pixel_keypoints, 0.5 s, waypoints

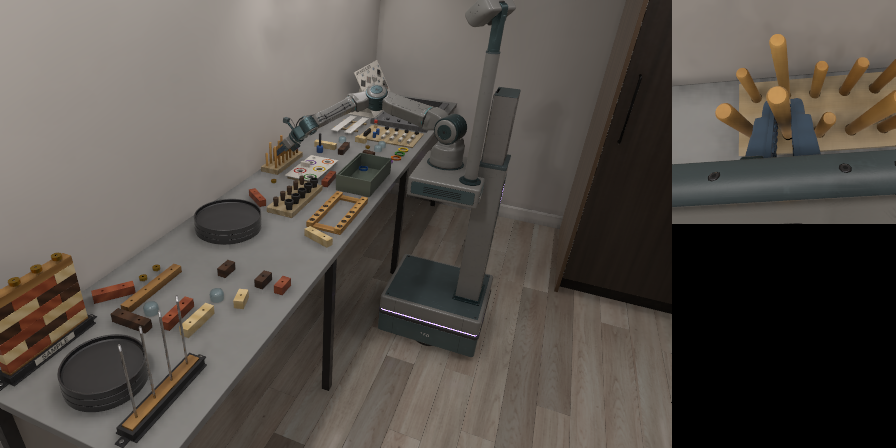R -272 -337 2376, -67 45 58, 40 -44 80, 11. Base. Camera 980, 3 -87 -50

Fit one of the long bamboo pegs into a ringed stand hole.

R459338467442362470443361466 B500500500
